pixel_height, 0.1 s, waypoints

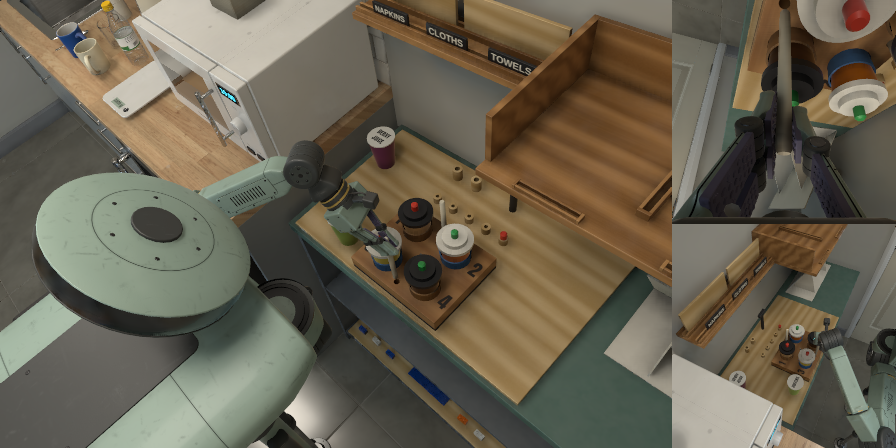R -87 917 605, 51 82 -26, 46 0 89, 10. Base. Camera 1128, -17 79 58, 98 21 0

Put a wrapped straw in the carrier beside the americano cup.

R388245206500500500490 B499500500
